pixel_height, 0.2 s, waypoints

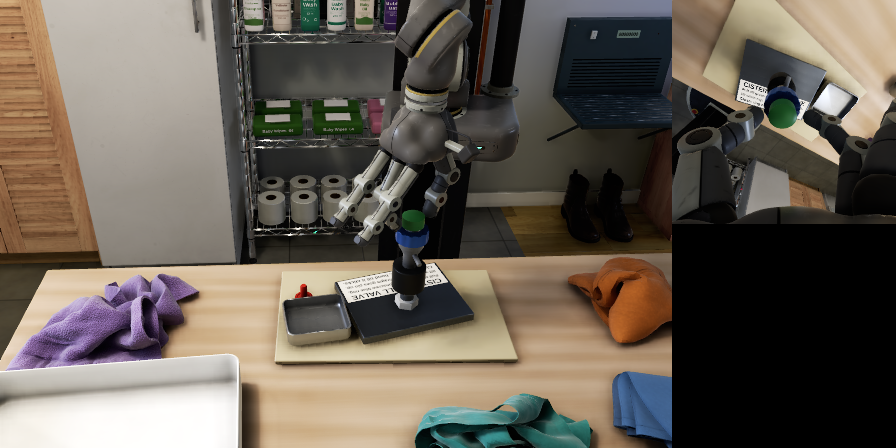R 124 537 868, -3 100 -2, -81 -4 -58, 49, tips 0 -38 176, 30 123 158, 0 35 178, -30 123 159. Camera 749, 0 54 84, 100 -1 0

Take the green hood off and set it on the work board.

R412210212500500500485t500511500i500502498m500490500r500503498
